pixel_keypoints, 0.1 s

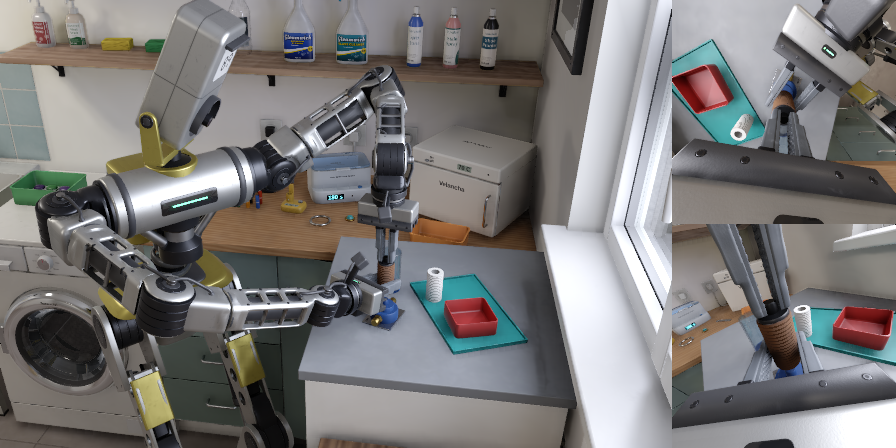R 106 119 1415, 65 -16 74, 75 31 -59, 33. L 102 63 1380, 0 89 46, -93 -17 33, 11. Base. Camera 851, 0 -89 -46

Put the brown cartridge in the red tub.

R513605501542580498558590503 L551462499545541497553544500 B500500500
